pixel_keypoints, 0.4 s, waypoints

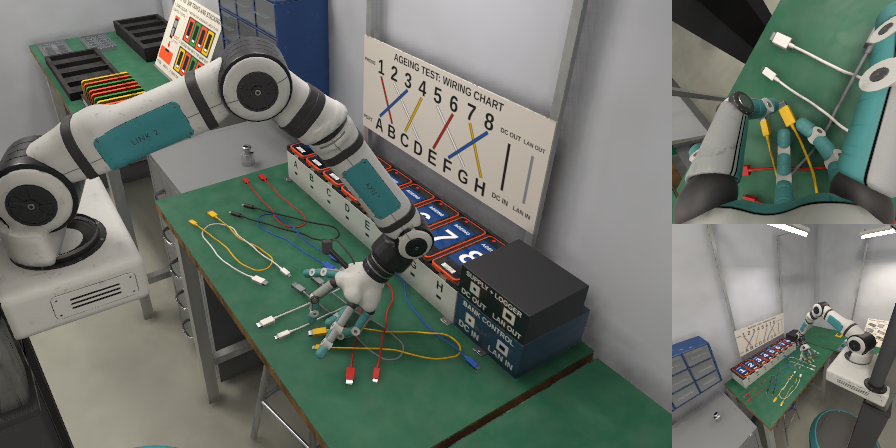R -23 192 1190, -63 69 36, 76 46 45, 32, tips 0 -24 147, 113 -36 129, 14 20 146, -14 20 147, -112 -36 130. Base. Camera 861, -1 -82 -57

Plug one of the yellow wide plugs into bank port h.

R528589504479642505497656502t500504500i500500500m498497499r502497499l499499499 B500500500
